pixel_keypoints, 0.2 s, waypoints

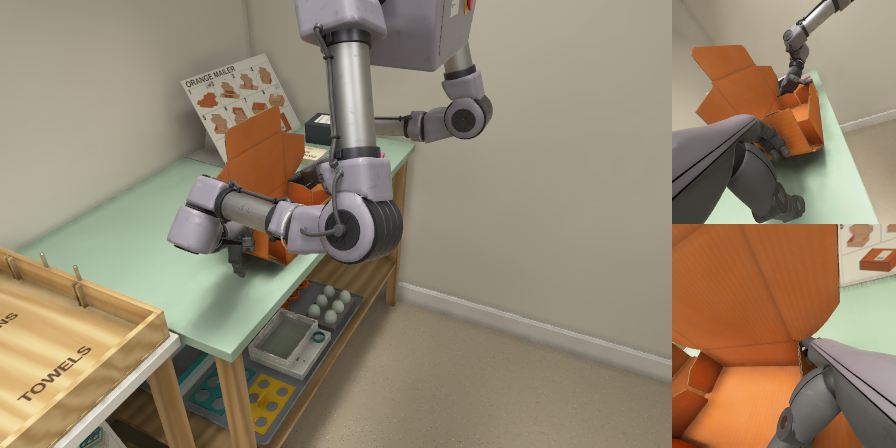R -80 -66 1299, -23 92 -32, -83 -1 56, 96, tips 15 -38 106, 29 132 104, 5 134 105, -19 133 102, -45 127 79. L -195 75 1035, 14 71 69, -5 71 -71, 54, tips 15 -11 124, 23 -79 125, 5 -82 125, -14 -83 122, -36 -83 109. Base. Camera 1430, -1 -84 -53

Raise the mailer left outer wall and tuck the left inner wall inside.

R481407500487466501453465499t488512507i500498502m500500500r500500500l501499502 L396476510408549521416520504t501485498i499507499m500505499r500503500l501503500 B500500500
